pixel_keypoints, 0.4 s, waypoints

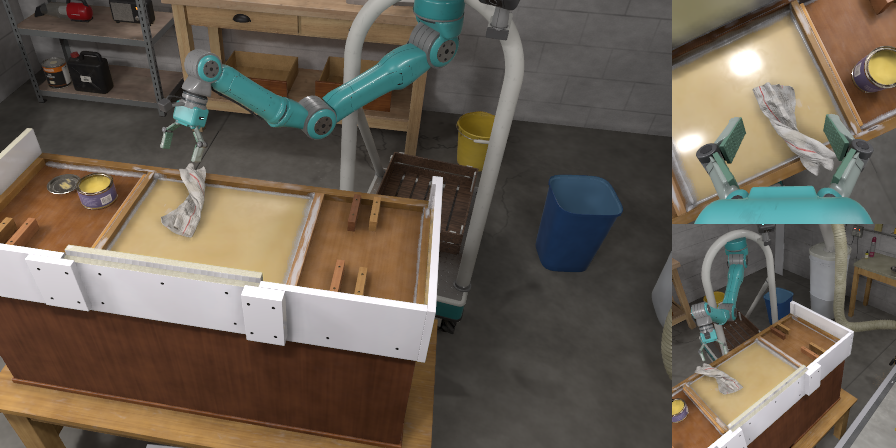R -403 -178 1480, -31 93 21, -84 -37 40, 96. Camera 2016, 2 -75 -66

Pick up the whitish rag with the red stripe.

R349363514347436515326421505
